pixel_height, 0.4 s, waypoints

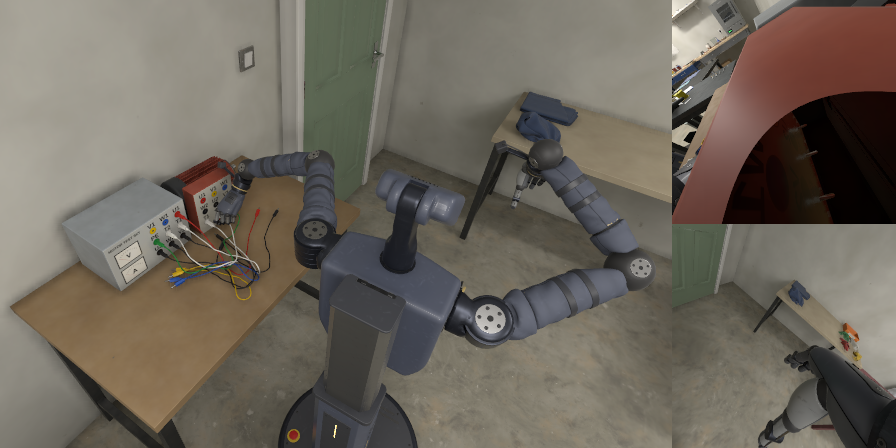R 569 711 929, 0 100 0, 49 0 87, 96, tips 15 -12 123, 21 106 124, 4 106 125, -13 107 122, -28 104 102. L -344 1072 1141, -15 99 7, 46 0 89, 8, tips 18 -31 106, 18 -64 108, 6 -44 70, -10 -41 63, -22 -39 58. Base. Camera 1107, 4 68 73, 100 -7 0

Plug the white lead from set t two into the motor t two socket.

Rt500500500 L224220035500500500499t500500500i499501500m500500504r500501502l500500501 B500500500
